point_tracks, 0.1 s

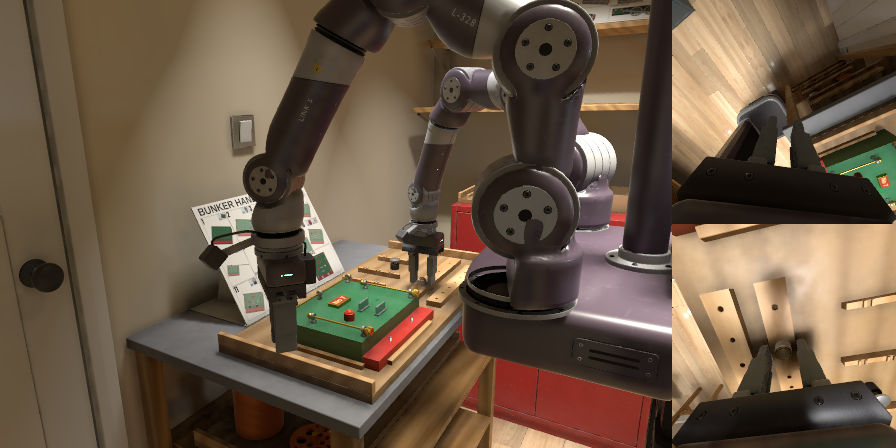R 222 139 1256, 3 97 24, -84 -11 53, 36. L -72 157 676, 3 97 24, -29 -22 93, 22. Base. Camera 494, -3 -97 -24
0: (422.3, 232.2, 1.227)
1: (431.9, 279.2, 1.241)
2: (411.3, 275.5, 1.271)
10: (278.1, 253.5, 0.647)
11: (280.1, 330.0, 0.696)
12: (285.9, 343.3, 0.657)
base: (0.000, 0.000, 0.000)

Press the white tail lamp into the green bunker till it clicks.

0: (422.3, 232.2, 1.227)
1: (431.9, 279.3, 1.241)
2: (411.3, 275.6, 1.271)
10: (278.1, 253.5, 0.647)
11: (280.1, 330.1, 0.696)
12: (285.8, 343.4, 0.657)
